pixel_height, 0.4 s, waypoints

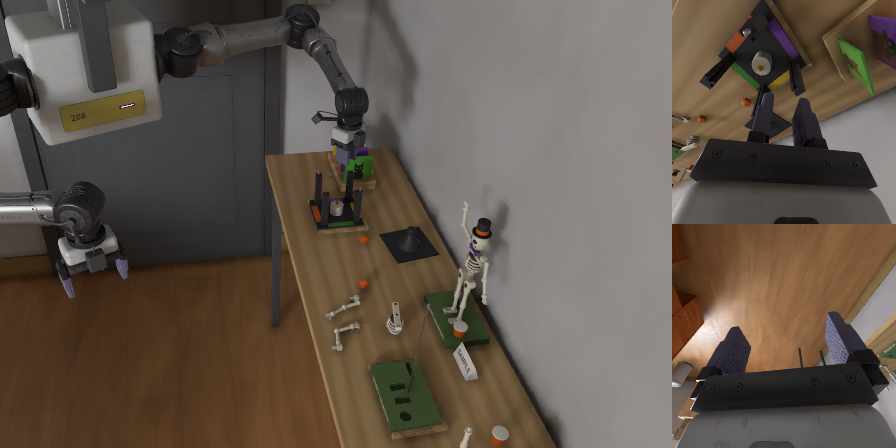R -410 898 929, 0 100 0, 82 0 57, 94. L 99 983 1562, 0 100 0, 60 0 80, 26. Base. Camera 1166, 4 62 79, 100 -7 0

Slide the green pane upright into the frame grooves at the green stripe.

R095277268 L356145175500429500500 B500500500
